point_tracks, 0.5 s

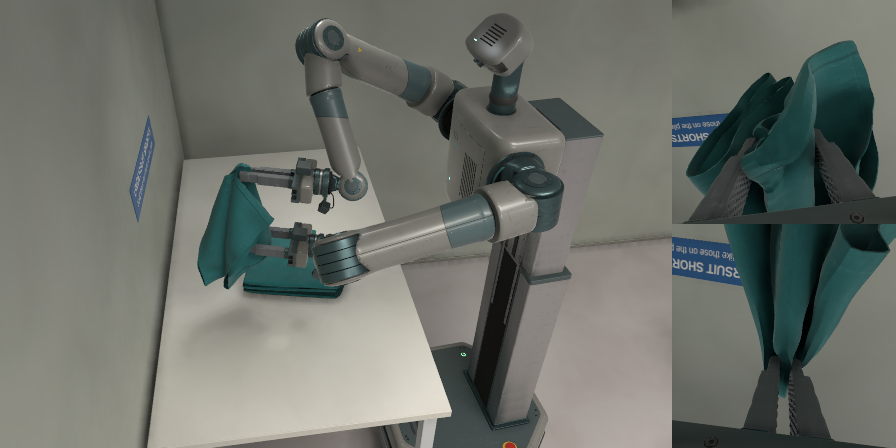R -217 -119 1393, -99 -11 1, -7 60 -79, 10. L -234 38 1515, -99 -11 1, -7 60 -80, 60. Base. Camera 2007, -1 -80 -60
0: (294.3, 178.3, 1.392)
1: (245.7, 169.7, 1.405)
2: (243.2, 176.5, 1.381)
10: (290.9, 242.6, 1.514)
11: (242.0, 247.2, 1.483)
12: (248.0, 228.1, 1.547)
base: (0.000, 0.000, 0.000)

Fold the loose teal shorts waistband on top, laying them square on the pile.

0: (294.3, 178.3, 1.391)
1: (245.5, 170.0, 1.403)
2: (243.4, 175.8, 1.382)
10: (290.9, 242.6, 1.514)
11: (242.0, 247.2, 1.483)
12: (248.1, 228.1, 1.547)
